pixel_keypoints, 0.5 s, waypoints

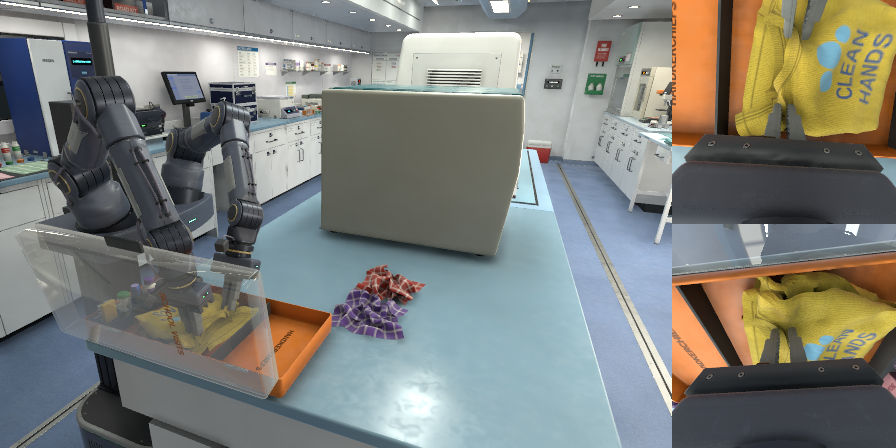R -315 230 931, 5 87 48, -92 -15 35, 13. L -263 198 1029, -18 98 -5, -92 -15 35, 8. Base. Camera 579, 2 -94 -34

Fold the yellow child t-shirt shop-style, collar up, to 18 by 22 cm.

R346588501362655502354651498 L402547500 B500500500
